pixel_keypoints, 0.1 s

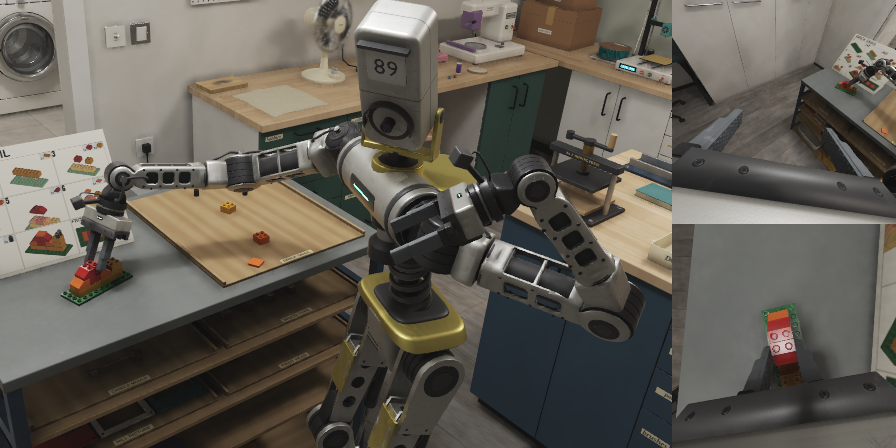R -556 88 1697, -30 95 11, -83 -32 47, 31. L 95 22 1096, -89 40 22, 7 -35 93, 110. Base. Camera 985, 7 -88 -47

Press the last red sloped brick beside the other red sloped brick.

R274491504268568506256560504 L636472500561498500562546500
